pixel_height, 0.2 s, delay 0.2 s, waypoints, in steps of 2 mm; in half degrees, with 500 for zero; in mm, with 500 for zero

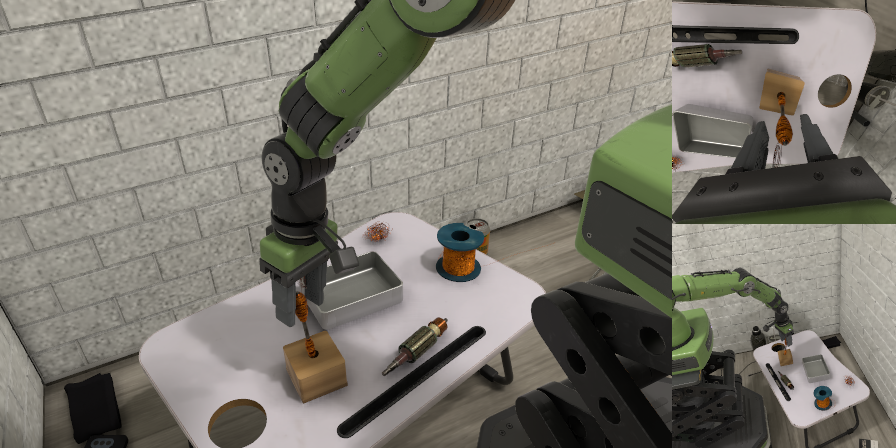R -85 502 560, -11 99 1, -65 -6 -76, 46. Camera 900, -4 56 83, 100 7 0

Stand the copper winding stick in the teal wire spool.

R299303199500501500460
